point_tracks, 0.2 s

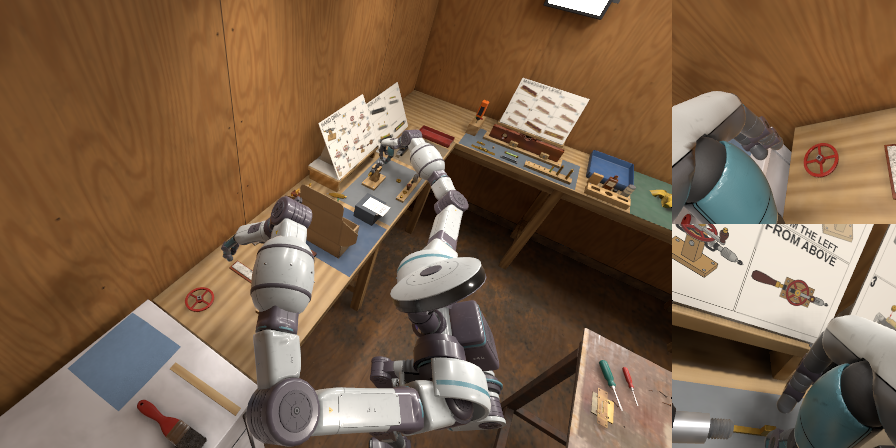R 279 -378 2008, -15 65 75, -52 -70 50, 8, tips 22 37 153, 24 78 155, 9 55 93. L -251 100 1067, -11 69 72, 99 15 0, 119, tips 22 14 152, 30 -130 154, 6 -130 154. Base. Camera 1191, 11 -69 -72
0: (388.7, 140.8, 1.918)
1: (384.6, 159.3, 2.001)
2: (381.7, 156.4, 2.015)
3: (0.022, 0.037, 0.153)
4: (0.024, 0.078, 0.155)
5: (0.009, 0.055, 0.093)
10: (250.9, 228.9, 0.981)
11: (275.8, 258.7, 1.067)
12: (231.1, 251.9, 1.067)
13: (0.022, 0.014, 0.152)
14: (0.030, -0.130, 0.154)
15: (0.006, -0.130, 0.154)
base: (0.000, 0.000, 0.000)

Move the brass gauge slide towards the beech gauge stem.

0: (388.9, 140.9, 1.917)
1: (384.8, 159.3, 2.001)
2: (381.3, 156.6, 2.012)
4: (0.023, 0.079, 0.155)
10: (250.8, 229.0, 0.981)
11: (275.7, 258.7, 1.068)
12: (231.1, 252.0, 1.067)
